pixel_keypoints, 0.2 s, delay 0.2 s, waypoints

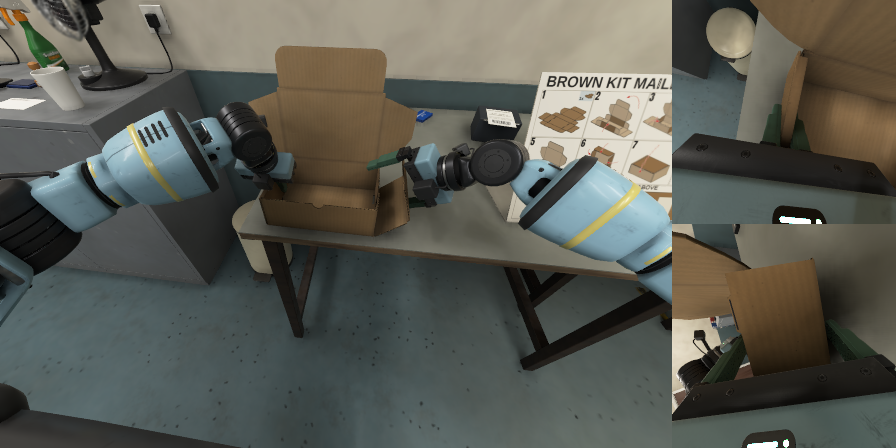R 112 -84 540, -70 6 71, 59 61 53, 109. L -138 -92 612, 7 29 96, 99 11 -10, 9. Base. Head 8 47. Camera 1215, 0 -68 -73

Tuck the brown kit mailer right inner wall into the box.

R596411474524395468554460477 L426407508447446506440446505 B500500500
